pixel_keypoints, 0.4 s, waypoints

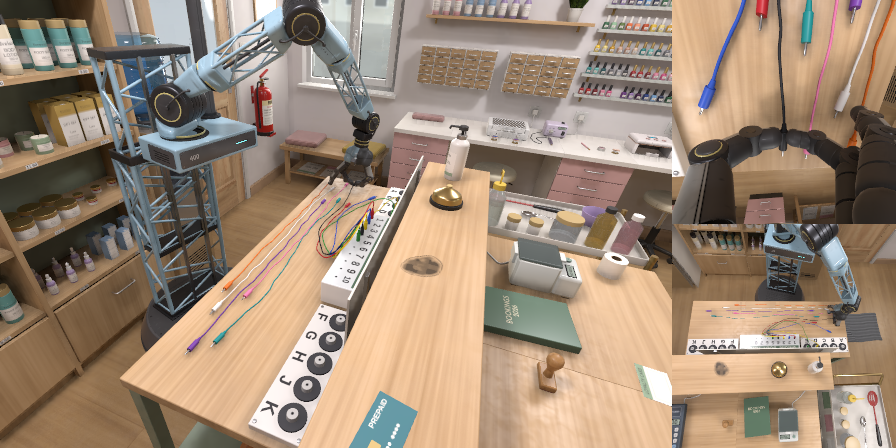R 77 -169 1527, -14 83 54, -92 -31 24, 4, tips 0 -15 158, 30 95 176, 0 12 160, -30 103 173. Camera 682, 4 -85 -52

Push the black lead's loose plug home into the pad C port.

R525379470520424451518424449t500508496i500500500m500488493r500498501
